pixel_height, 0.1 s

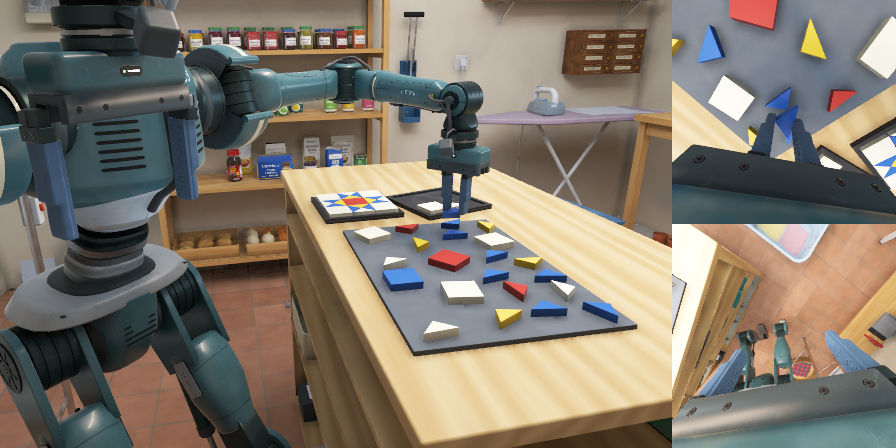R -174 123 416, 0 100 0, -54 0 -84, 110. L 231 308 976, 0 100 0, -75 0 66, 25. Base. Camera 376, -1 33 94, 100 2 0

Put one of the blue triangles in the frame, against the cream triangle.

R131201253 L452198070500465500494 B500500500
